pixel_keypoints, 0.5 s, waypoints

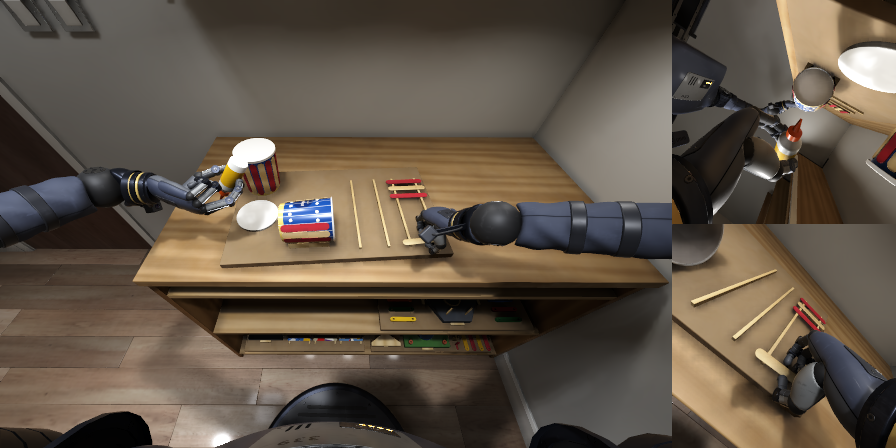R 220 44 614, -1 62 78, -21 -76 61, 8, tips 17 30 106, 18 63 108, 7 44 74, -10 40 66, -21 39 60. L -216 -94 508, 77 -57 29, -63 -76 15, 29, tips 15 -23 125, 24 -67 125, 6 -69 126, -10 -43 55, -22 -42 50. Base. Head 1 50. Camera 521, 0 -64 -77

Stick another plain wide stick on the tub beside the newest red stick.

R603477500588530504585520496t501503500i501493500m500500500r500500500l500500500 L340479499391421497400440501t500490498i499505499m500505499r500500500l500500500 E499500
